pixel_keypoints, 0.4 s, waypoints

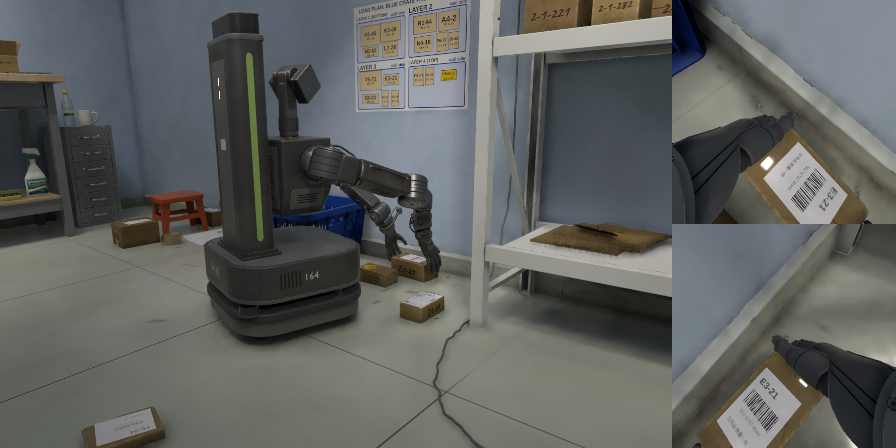R 348 126 1993, -26 46 85, 71 68 -15, 31, tips 57 74 72, 27 113 89, 5 121 93, -18 114 89, -40 96 78. L 291 112 2059, 71 67 -22, 19 -48 -85, 31, tips 57 -74 72, 27 -113 89, 5 -122 93, -18 -114 89, -40 -96 78. Base. Camera 673, -3 -97 -22

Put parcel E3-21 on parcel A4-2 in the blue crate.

R596529504581543503587553504t496503500i499494504m500491507r501493506l501496503 L549513498572540501569546496t496497499i499508506m500511507r501506505l501504503 B500500500
